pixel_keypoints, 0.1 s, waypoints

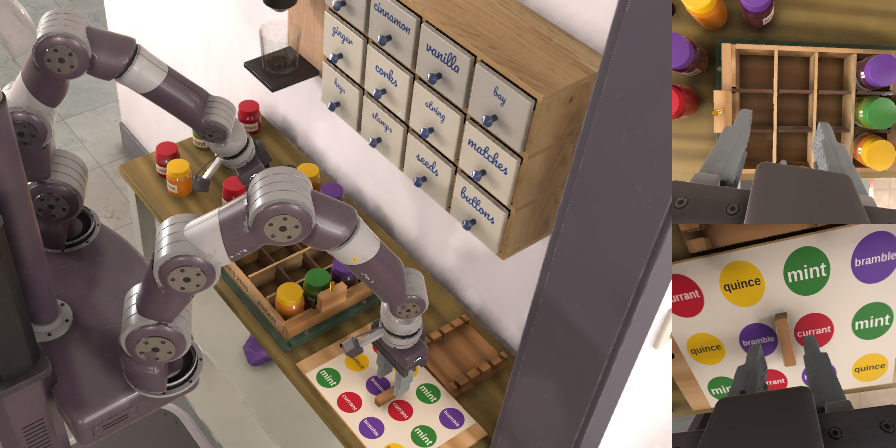R 99 266 1597, -4 71 70, 58 59 -56, 36. L -132 -57 1749, 33 54 77, 45 63 -63, 58. Base. Camera 1357, 4 -72 -70

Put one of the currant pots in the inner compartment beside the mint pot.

R562664500 L400367520432438525407407520 B500500500
